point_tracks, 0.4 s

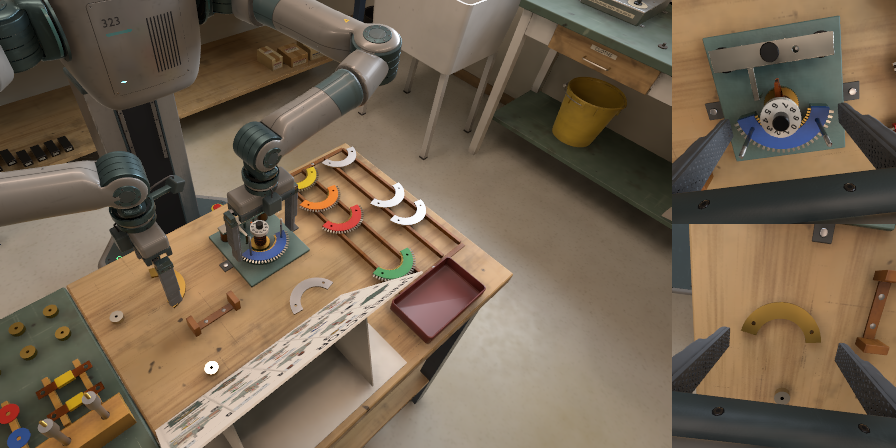R -353 100 888, -8 65 76, 65 61 -45, 128. L -157 32 983, -8 65 76, 75 -46 48, 128. Base. Camera 821, 9 -65 -76
0: (142.4, 235.5, 0.798)
1: (140.2, 249.7, 0.922)
2: (175.0, 299.4, 0.855)
10: (261.2, 200.1, 0.892)
11: (290.2, 222.1, 1.019)
12: (234.6, 254.5, 0.948)
base: (0.000, 0.000, 0.000)

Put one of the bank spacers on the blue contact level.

0: (142.3, 235.5, 0.798)
1: (140.1, 249.7, 0.922)
2: (174.9, 299.3, 0.855)
10: (275.5, 154.9, 0.828)
11: (304.4, 184.2, 0.954)
12: (246.3, 216.3, 0.883)
